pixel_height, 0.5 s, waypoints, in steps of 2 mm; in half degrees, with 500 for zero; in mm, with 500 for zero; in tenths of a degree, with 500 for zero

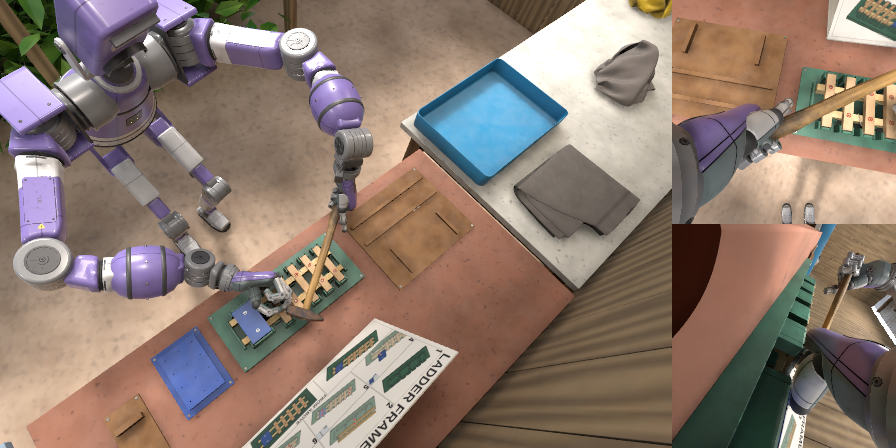R -55 915 194, 58 15 -80, 81 -5 58, 0, tips 16 41 106, 19 52 108, 6 44 67, -10 42 59. L 32 896 457, -68 72 -12, -72 -64 26, 0, tips 64 -97 78, 22 -38 63, 5 -41 52, -12 -41 47. Base. Camera 1770, 7 90 42, 100 -8 0

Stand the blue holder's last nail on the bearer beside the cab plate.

R282312427t502502499i500497499m500500500r500500499 L318210433498500500500t500501501i500499496m500496500r500499499 B500500500
